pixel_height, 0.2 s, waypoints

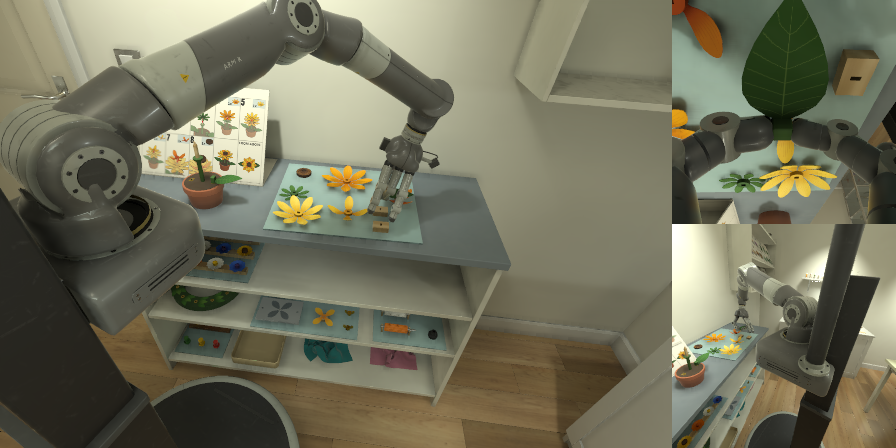R 158 529 824, -31 95 -3, -8 -5 -100, 10, tips 0 -19 157, 30 98 175, 0 14 160, -30 94 176. Base. Camera 608, 3 62 79, 100 -5 0

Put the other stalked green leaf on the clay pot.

R377190083502497499490t500505498i500499501m500493496r500501500 B500500500
